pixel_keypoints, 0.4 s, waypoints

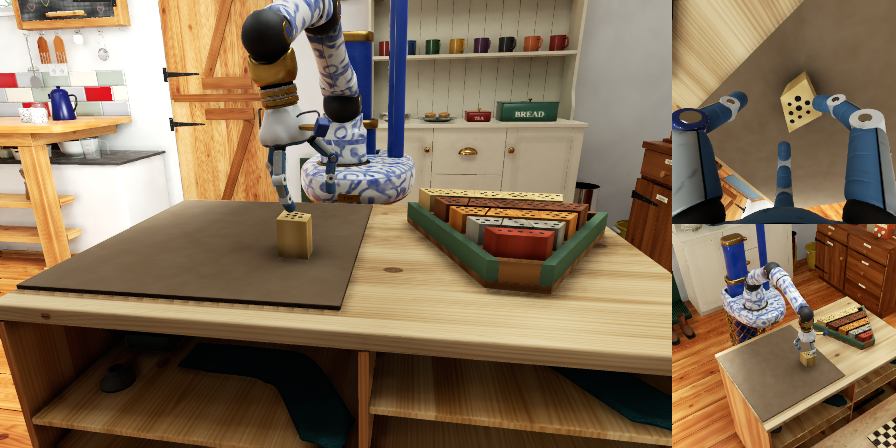R -63 -52 734, 16 91 37, -96 24 -16, 79, tips 0 -54 147, 39 22 147, -39 23 146. Base. Camera 285, -2 -95 -30

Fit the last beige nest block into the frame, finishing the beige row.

R422354490466454470413464514t500500500i500500500m500500500 B500500500
